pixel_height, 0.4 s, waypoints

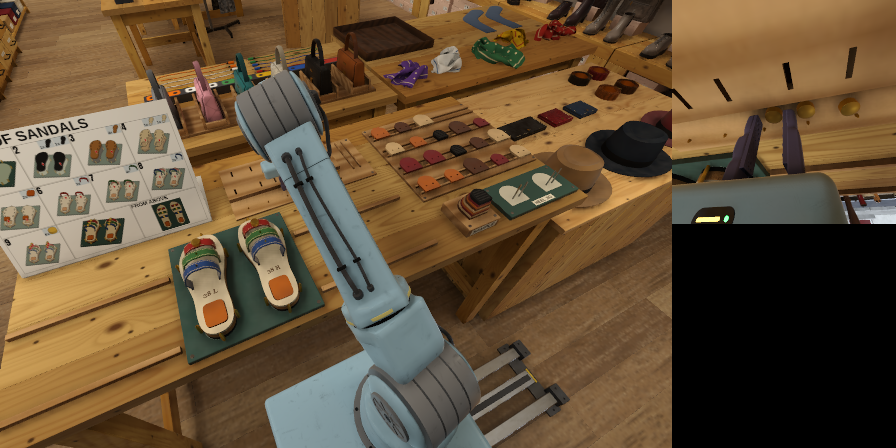R -116 612 663, 0 100 0, 90 0 44, 26. Base. Camera 626, 0 77 64, 100 0 0

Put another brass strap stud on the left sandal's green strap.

R293183008 B500500500
